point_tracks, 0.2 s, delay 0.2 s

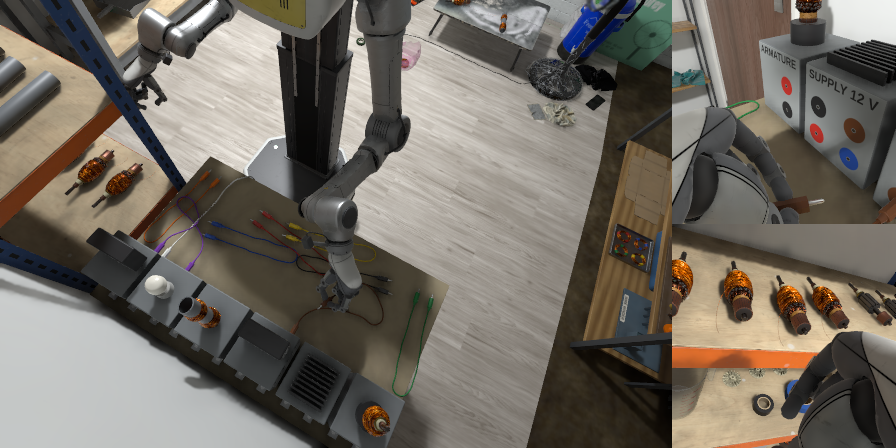R -577 -369 1060, 1 56 83, -89 38 -24, 13, tips 16 30 122, 18 72 124, 7 47 80, -11 44 71. L -22 193 845, -44 66 61, -69 -68 23, 0, tips 18 -40 122, 21 -62 123, 7 -48 68, -11 -47 60. Base. Camera 1720, 8 -39 -92
0: (131.1, 69.5, 0.961)
1: (156.0, 103.7, 1.064)
2: (145.1, 106.9, 1.056)
3: (0.016, 0.030, 0.122)
4: (0.018, 0.072, 0.124)
5: (0.007, 0.047, 0.080)
6: (-0.011, 0.044, 0.071)
10: (348.9, 272.9, 0.772)
11: (323.6, 297.3, 0.847)
12: (329.1, 303.2, 0.843)
13: (0.018, -0.040, 0.122)
14: (0.021, -0.062, 0.123)
15: (0.007, -0.048, 0.068)
16: (-0.011, -0.047, 0.060)
base: (0.000, 0.000, 0.000)

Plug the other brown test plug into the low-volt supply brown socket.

0: (131.1, 69.5, 0.961)
1: (156.1, 103.8, 1.065)
2: (145.1, 106.9, 1.056)
3: (0.017, 0.029, 0.122)
5: (0.007, 0.047, 0.079)
6: (-0.011, 0.044, 0.070)
10: (347.8, 280.8, 0.743)
11: (326.2, 310.3, 0.815)
12: (333.3, 314.9, 0.812)
13: (0.020, -0.058, 0.114)
14: (0.023, -0.045, 0.114)
